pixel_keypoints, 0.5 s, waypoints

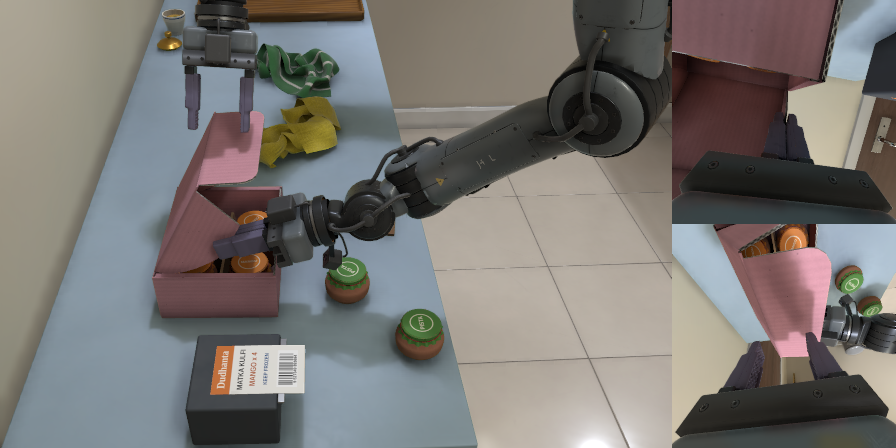R -161 -140 926, -6 97 21, 100 5 7, 60. L -155 29 939, -96 23 16, 2 63 -77, 6. Base. Camera 754, 1 -77 -63

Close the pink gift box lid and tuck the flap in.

R386226509 L470500500388537503390523498 B500500500
